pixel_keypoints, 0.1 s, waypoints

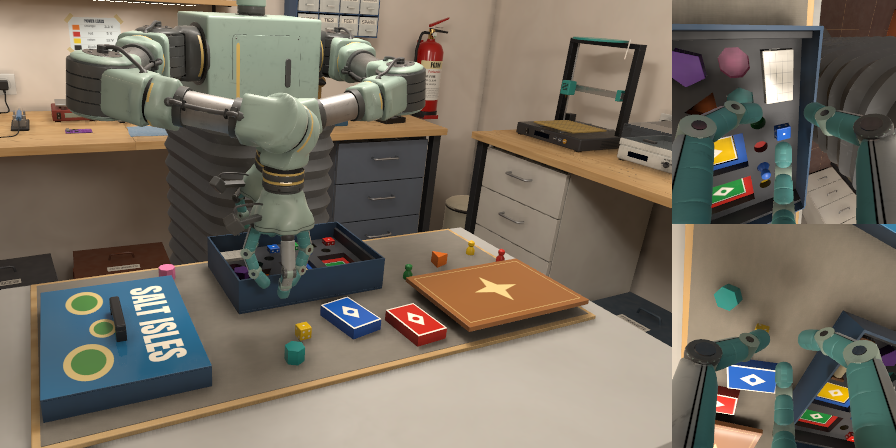R -85 88 881, -6 93 36, -30 -36 88, 31, tips 0 -24 147, 20 12 146, -21 12 146. L -148 13 1090, -24 75 61, -78 -53 34, 44, tips 0 30 147, 26 -16 147, -25 -15 146. Base. Camera 501, 6 -93 -36

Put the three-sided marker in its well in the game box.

R471523511474643510460617510t500500500i500500500m500500500 L484424520455490514484515515t500501500i500501500m499500500 B500500500
